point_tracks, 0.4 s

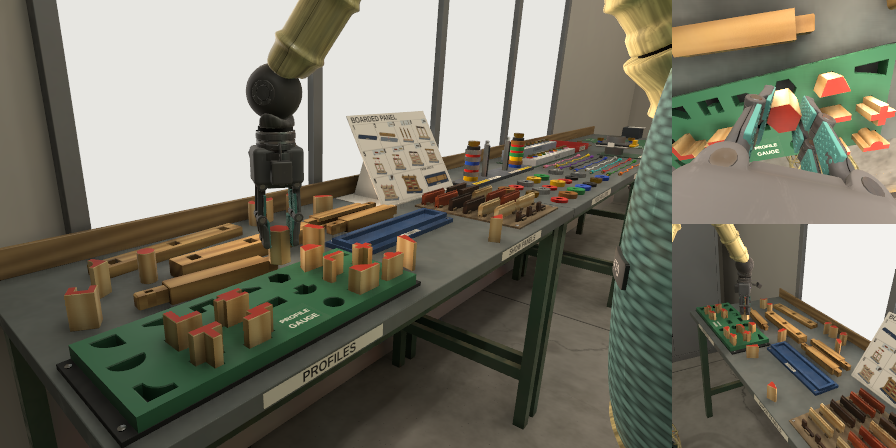R -98 15 784, -1 96 29, 95 -8 29, 34. Base. Camera 354, 1 -96 -29
0: (275.6, 161.9, 0.749)
1: (262.0, 233.2, 0.776)
2: (293.1, 230.5, 0.792)
base: (0.000, 0.000, 0.000)

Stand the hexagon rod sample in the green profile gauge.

0: (276.0, 186.3, 0.766)
1: (265.3, 254.8, 0.795)
2: (290.2, 252.4, 0.808)
